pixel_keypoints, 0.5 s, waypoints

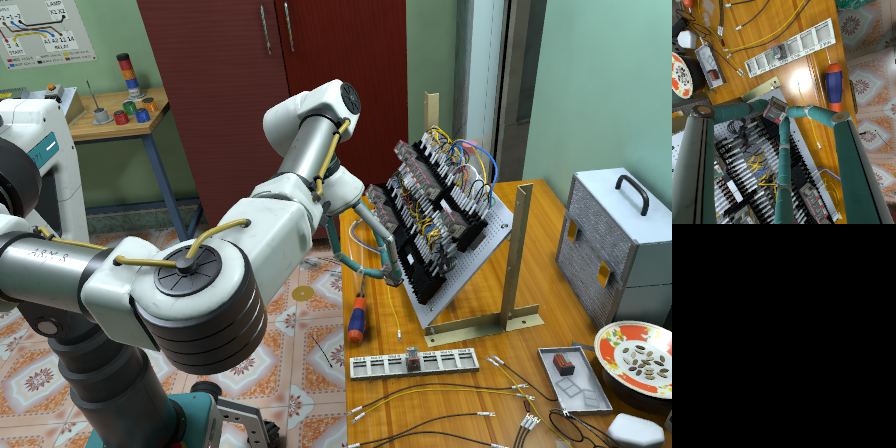R 84 80 811, 50 78 37, -54 -6 84, 19, tips 0 -30 199, 7 5 199, -7 5 200. Base. Camera 672, -11 -81 -57

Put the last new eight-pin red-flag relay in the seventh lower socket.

R485481586538528591529537567t500513497i493490496m507491497 B500500500
